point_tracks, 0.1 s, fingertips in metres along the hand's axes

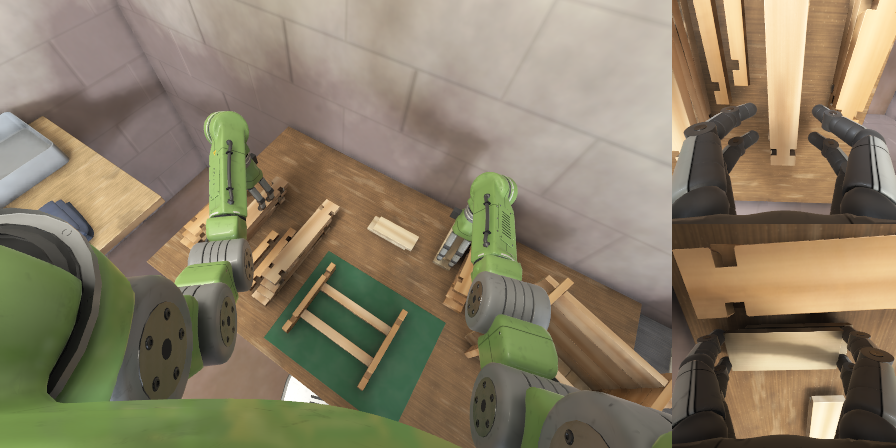R 355 52 910, 0 50 87, -56 72 -41, 126, tips 18 -73 147, 18 71 147, -18 71 147, -18 -72 147. L -238 -80 890, 0 49 87, -84 -47 27, 61, tips 18 39 146, 18 -39 147, -18 -39 147, -18 39 147. Base. Head 13 60. Camera 844, 0 -49 -87
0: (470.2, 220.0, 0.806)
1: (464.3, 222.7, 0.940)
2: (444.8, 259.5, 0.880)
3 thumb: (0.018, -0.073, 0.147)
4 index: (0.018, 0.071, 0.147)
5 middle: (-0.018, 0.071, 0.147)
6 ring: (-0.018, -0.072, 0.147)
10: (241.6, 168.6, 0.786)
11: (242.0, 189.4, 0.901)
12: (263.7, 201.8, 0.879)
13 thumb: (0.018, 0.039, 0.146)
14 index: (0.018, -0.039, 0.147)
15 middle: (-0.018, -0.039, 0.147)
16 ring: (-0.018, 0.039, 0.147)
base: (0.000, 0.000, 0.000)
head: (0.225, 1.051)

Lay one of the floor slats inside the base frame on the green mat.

0: (471.2, 217.3, 0.789)
1: (464.2, 222.2, 0.920)
2: (446.2, 255.9, 0.866)
3 thumb: (0.018, -0.060, 0.150)
4 index: (0.018, 0.052, 0.151)
5 middle: (-0.018, 0.052, 0.151)
6 ring: (-0.018, -0.051, 0.152)
10: (241.5, 168.7, 0.786)
11: (241.9, 189.4, 0.901)
12: (263.7, 201.8, 0.879)
13 thumb: (0.018, 0.039, 0.147)
